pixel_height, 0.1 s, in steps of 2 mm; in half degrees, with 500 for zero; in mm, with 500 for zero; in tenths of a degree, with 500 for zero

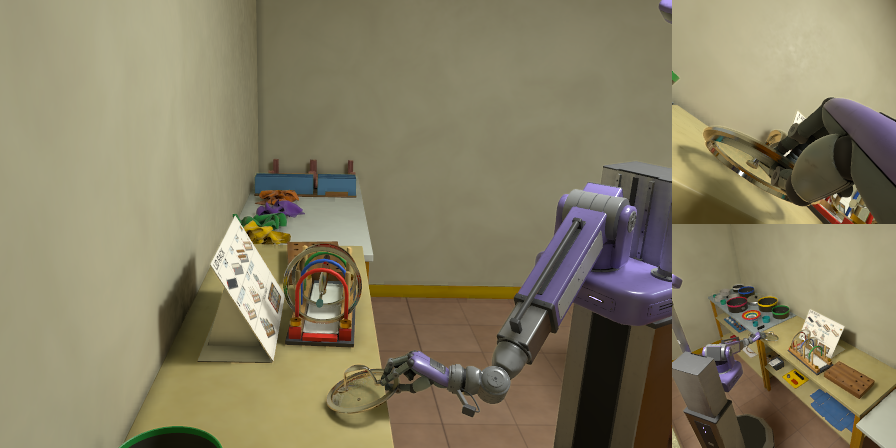R 135 764 1271, -82 55 15, -54 -84 9, 3, tips 16 43 120, 24 60 122, 6 61 121, -8 30 71, -17 31 63. Base. Camera 1659, 1 29 96, 100 -2 0

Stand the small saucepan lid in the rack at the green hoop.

R377366468496500479497t501512494i499493498m500497499r500499496l501500498 B500500500
